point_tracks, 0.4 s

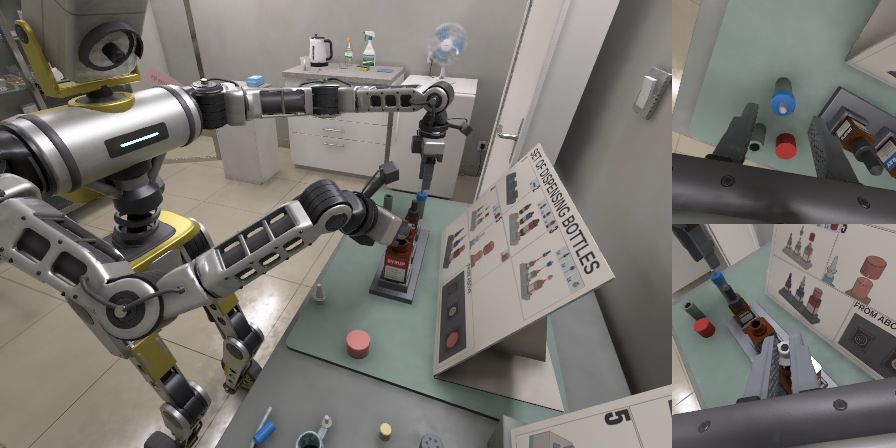R 123 3 632, 66 14 74, 63 43 -64, 12. L 234 -117 878, 0 83 56, -10 56 -82, 50. Camera 525, 0 -83 -56
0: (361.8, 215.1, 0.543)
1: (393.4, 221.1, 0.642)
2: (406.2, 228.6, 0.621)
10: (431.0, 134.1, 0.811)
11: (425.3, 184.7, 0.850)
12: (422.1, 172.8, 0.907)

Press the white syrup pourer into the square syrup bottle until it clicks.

0: (361.6, 221.1, 0.549)
1: (395.2, 227.5, 0.644)
2: (403.2, 232.3, 0.631)
10: (431.0, 134.2, 0.811)
11: (425.4, 184.8, 0.850)
12: (422.2, 172.9, 0.907)
